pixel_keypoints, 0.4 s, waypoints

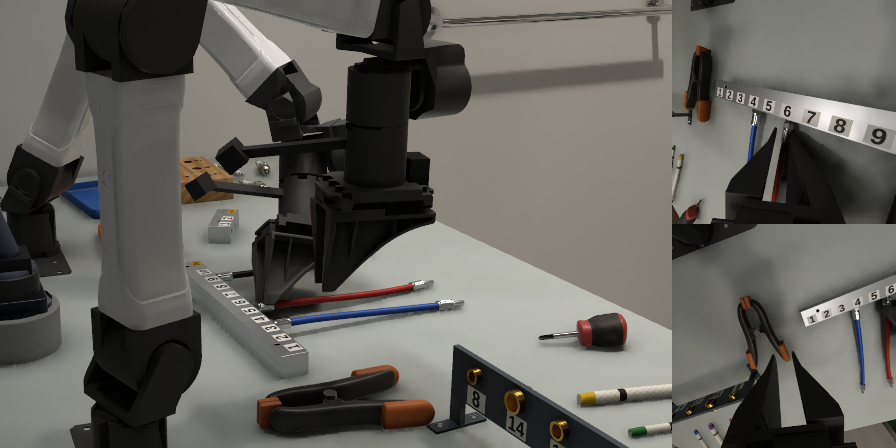R -10 48 1045, -4 96 29, -30 -29 91, 21. L -79 82 1250, 0 94 -34, -40 32 86, 19. Camera 1278, 2 -95 -30

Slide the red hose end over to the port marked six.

R493389500496587498481564502 L461454452426600498441616498
